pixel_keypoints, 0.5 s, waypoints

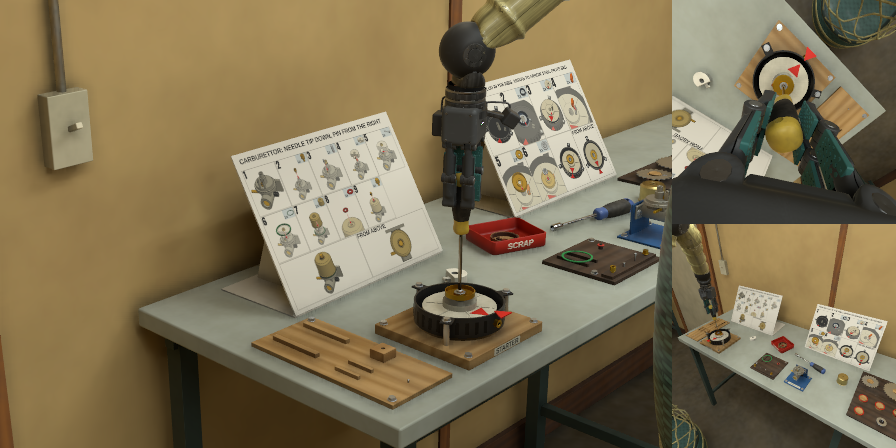R 202 -50 1800, 0 94 35, -35 33 -88, 31. Camera 809, -1 -94 -34

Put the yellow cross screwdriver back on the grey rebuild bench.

R628333499626439491623444506
